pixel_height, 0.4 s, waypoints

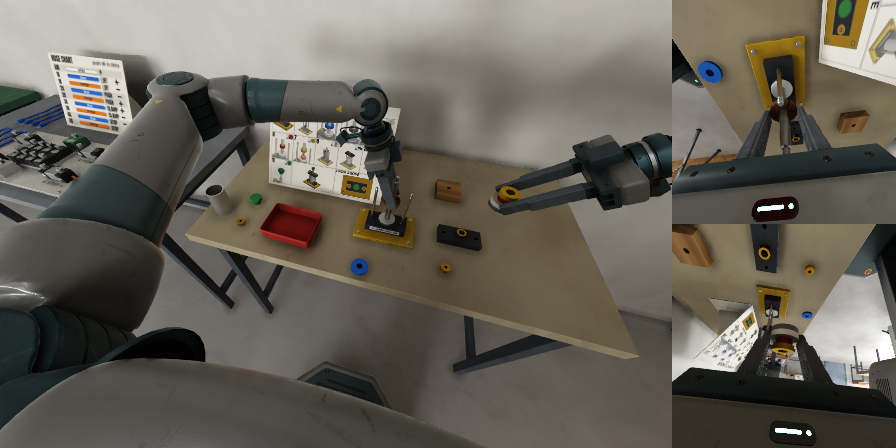R 351 339 338, -71 67 21, -28 0 -96, 47. L 155 445 447, 36 93 -10, 28 0 96, 47. Base. Head 16 51. Camera 581, 0 78 62, 100 0 0

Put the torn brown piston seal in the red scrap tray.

R504198241500500500490 L400161254500500500490 B500500500 E500500
